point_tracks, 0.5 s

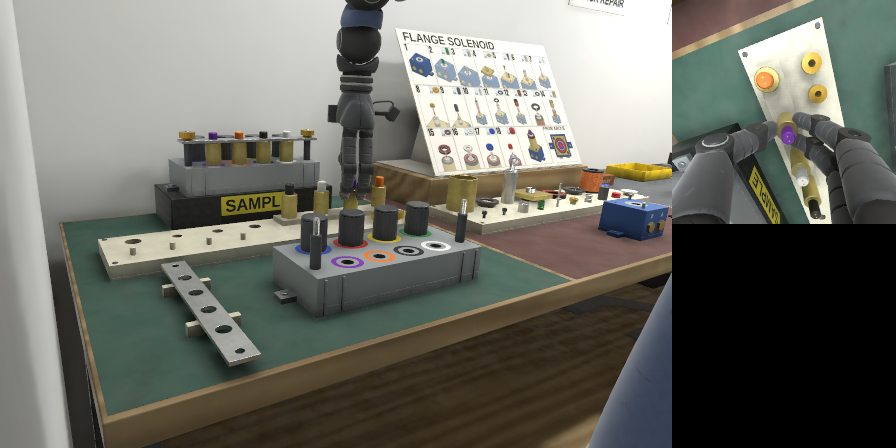R 28 -70 925, -5 96 28, 15 28 -95, 15, tips 0 -18 175, 15 20 178, -15 18 177. Base. Camera 268, 4 -96 -28
0: (353.2, 122.9, 0.891)
1: (348.1, 184.5, 0.941)
2: (351.4, 188.4, 0.908)
3: (0.000, -0.018, 0.175)
4: (0.015, 0.020, 0.178)
5: (-0.015, 0.018, 0.177)
base: (0.000, 0.000, 0.000)

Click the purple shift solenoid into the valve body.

0: (354.4, 101.4, 0.878)
1: (349.8, 165.7, 0.922)
2: (351.8, 167.6, 0.902)
3: (0.000, 0.012, 0.160)
4: (0.015, -0.006, 0.167)
5: (-0.015, -0.007, 0.167)
